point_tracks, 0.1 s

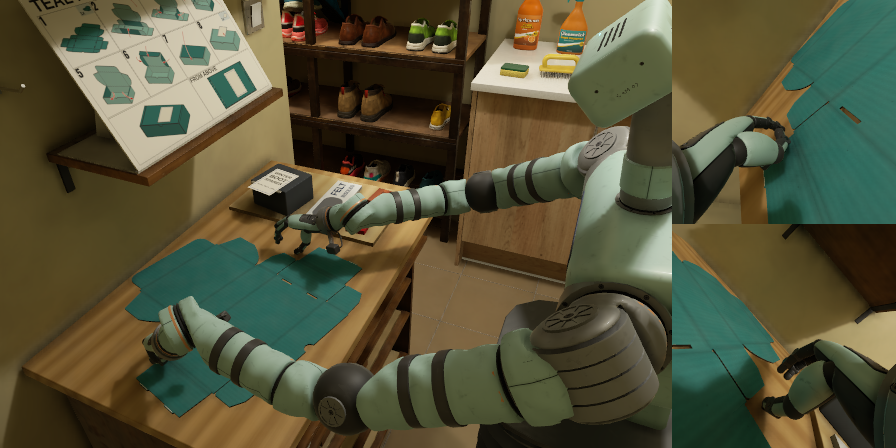R -112 49 1257, -39 65 65, -84 -54 3, 36, tips 13 15 104, 18 64 105, 3 64 105. L -309 266 983, 0 81 58, 86 30 -42, 0, tips 27 -65 80, 24 -93 102, 5 -33 54. Base. Camera 767, -4 -83 -56
0: (305.3, 209.4, 1.179)
1: (297.3, 250.1, 1.256)
2: (277.3, 237.3, 1.258)
3: (0.013, 0.015, 0.104)
4: (0.018, 0.064, 0.105)
5: (0.003, 0.064, 0.105)
10: (153.8, 321.4, 0.913)
11: (170.8, 369.8, 0.978)
12: (162.9, 365.4, 0.987)
13: (0.027, -0.065, 0.080)
14: (0.024, -0.093, 0.102)
15: (0.005, -0.033, 0.054)
base: (0.000, 0.000, 0.000)

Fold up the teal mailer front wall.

0: (305.4, 210.8, 1.181)
1: (297.4, 251.3, 1.258)
2: (277.4, 238.5, 1.260)
3: (0.012, 0.015, 0.105)
4: (0.018, 0.063, 0.106)
5: (0.004, 0.063, 0.106)
10: (154.3, 323.2, 0.915)
11: (171.3, 371.4, 0.980)
12: (163.4, 366.9, 0.989)
13: (0.028, -0.066, 0.080)
